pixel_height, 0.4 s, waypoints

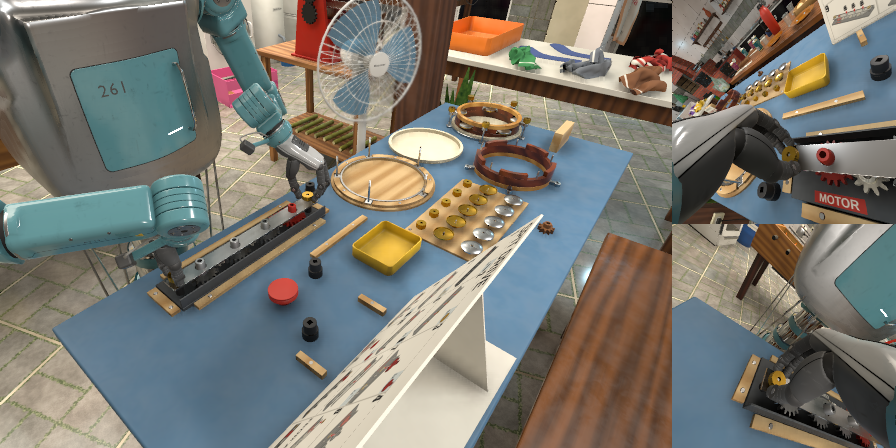R -277 503 518, 0 100 1, -60 -1 80, 21, tips 15 27 125, 24 62 126, 7 63 125. L -58 504 777, 0 100 0, -100 0 7, 21, tips 14 -28 125, 24 -64 125, 7 -63 126. Base. Camera 560, 1 60 80, 100 -1 0

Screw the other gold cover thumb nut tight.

R174272057500542500481t503527490i498489495m499489495 L307193056500542500481t503477493i498509497m499510496 B500500500
